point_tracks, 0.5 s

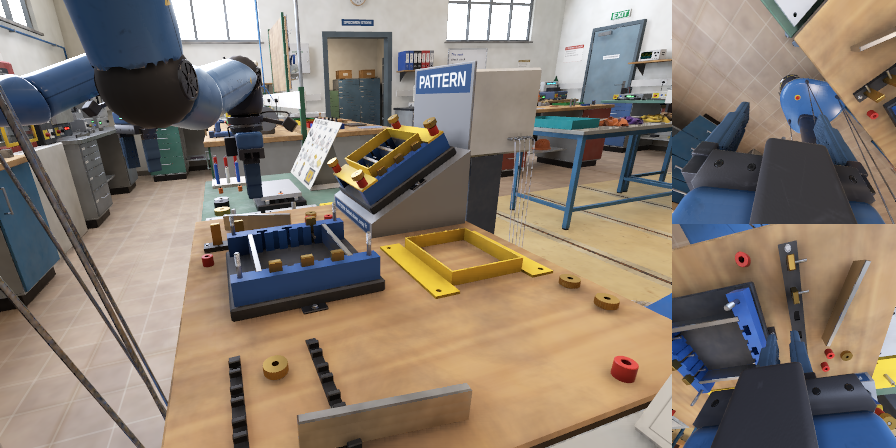R -172 -70 761, 5 94 34, -31 -31 90, 19. L -458 -142 858, 4 94 34, 80 17 -58, 94. Base. Camera 313, -4 -94 -34
0: (246.3, 131.6, 0.721)
1: (254.7, 192.0, 0.743)
2: (252.8, 187.9, 0.779)
10: (130.7, 110.8, 0.817)
11: (154.6, 165.4, 0.825)
12: (131.3, 161.8, 0.891)
base: (0.000, 0.000, 0.000)

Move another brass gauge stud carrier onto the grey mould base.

0: (228.1, 152.5, 0.749)
1: (236.2, 210.1, 0.771)
2: (235.2, 205.4, 0.807)
10: (130.8, 110.8, 0.817)
11: (154.7, 165.4, 0.825)
12: (131.4, 161.8, 0.891)
